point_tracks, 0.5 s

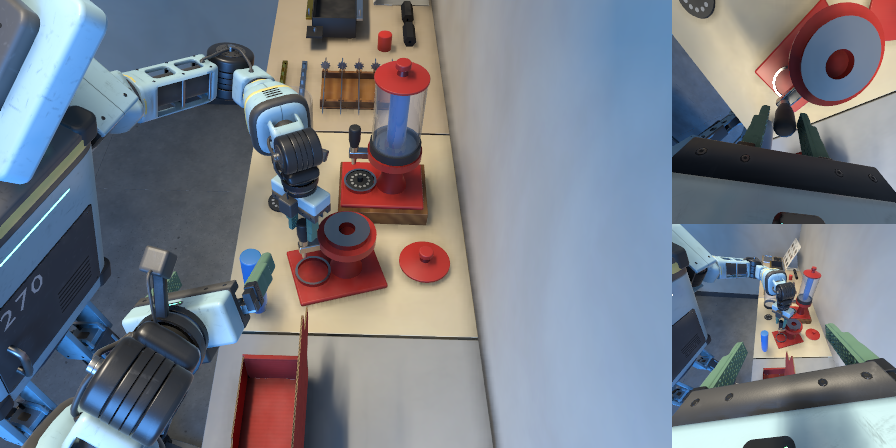R -136 58 709, 15 -40 90, 95 -20 -25, 110. L -67 9 1236, 0 66 75, 76 49 -43, 40. Base. Camera 1106, 1 -66 -76
0: (177.2, 331.7, 0.601)
1: (167.6, 283.5, 0.725)
2: (269.2, 263.1, 0.693)
10: (299.3, 185.4, 1.145)
11: (312.8, 234.9, 1.223)
12: (290.9, 220.4, 1.248)
base: (0.000, 0.000, 0.000)

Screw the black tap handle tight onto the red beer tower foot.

0: (177.2, 331.6, 0.601)
1: (167.6, 283.4, 0.725)
2: (269.2, 263.0, 0.693)
10: (299.5, 185.4, 1.145)
11: (316.7, 226.9, 1.237)
12: (287.0, 228.2, 1.234)
